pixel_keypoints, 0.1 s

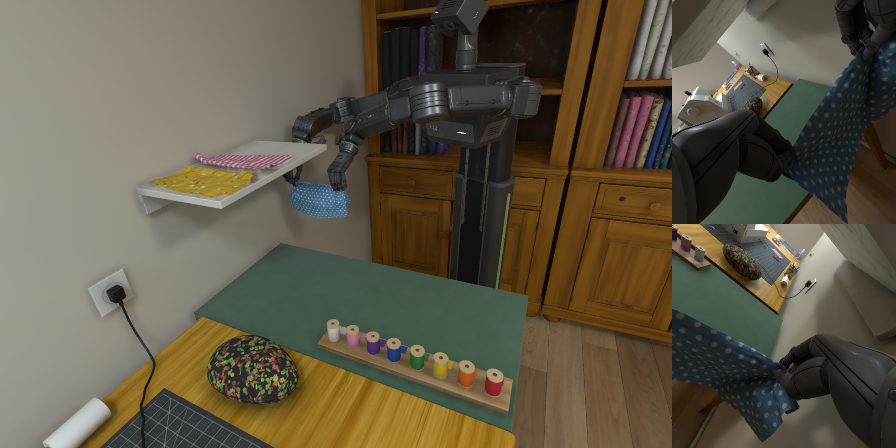R -143 -149 1297, 7 90 43, -62 38 -68, 0, tips 19 47 99, 19 53 105, 5 36 102, -10 42 102, -23 44 92. L 6 -123 1218, 7 90 43, 65 -37 66, 0, tips 13 -40 101, 19 -47 107, 4 -45 104, -10 -39 103, -24 -40 92. Base. Camera 673, -9 -89 -45

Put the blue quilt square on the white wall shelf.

R454373488460423489456425489t500522484i497478490m499497498r500500500l500500500 L497376487t504472482i496528486m501508496r500499500l500500500 B500500500
